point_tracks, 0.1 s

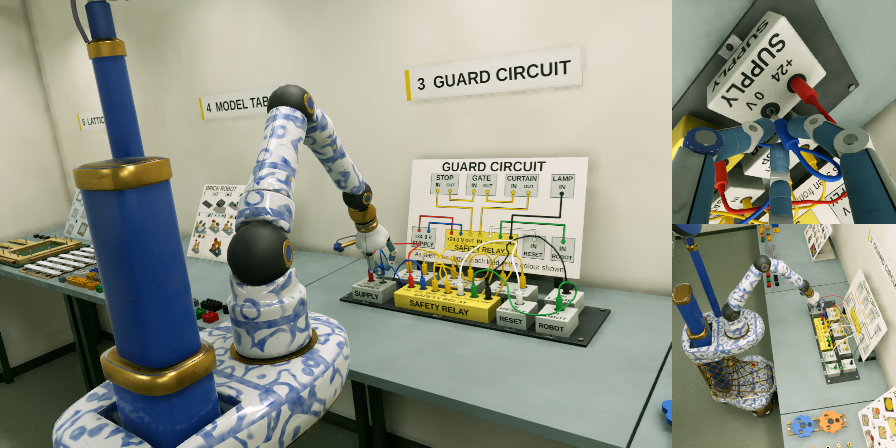R 123 118 1525, 28 76 59, 31 -65 69, 16, tips 0 -18 146, 14 4 147, -15 4 146. Base. Camera 1322, -12 -96 -24
0: (369.2, 233.5, 1.454)
1: (378.1, 270.7, 1.512)
2: (381.3, 261.6, 1.537)
3: (0.000, -0.018, 0.146)
4: (0.014, 0.004, 0.147)
5: (-0.015, 0.004, 0.146)
base: (0.000, 0.000, 0.000)

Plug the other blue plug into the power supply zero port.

0: (370.3, 226.1, 1.464)
1: (377.5, 266.5, 1.511)
2: (381.1, 258.7, 1.537)
4: (0.014, 0.005, 0.147)
5: (-0.014, 0.004, 0.146)
